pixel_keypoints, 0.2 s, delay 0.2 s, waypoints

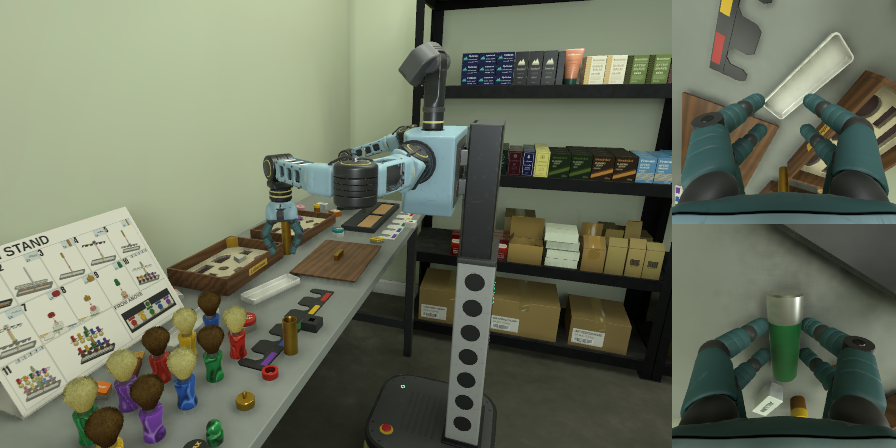R 53 -91 2039, 1 96 30, 6 30 -95, 31, tips 19 -22 131, 19 25 131, -19 24 131, -19 -23 131. L -145 63 1206, 0 95 31, -100 3 -7, 38, tips 19 27 131, 19 -27 132, -19 -27 132, -19 26 131. Base. Camera 553, -1 -95 -30

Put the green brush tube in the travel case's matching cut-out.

R510418493510455490511458498t500510497i500482495m500483495r500516495 L459472459452539457470536461t500500500i500500500m500500500r500500500 B500500500
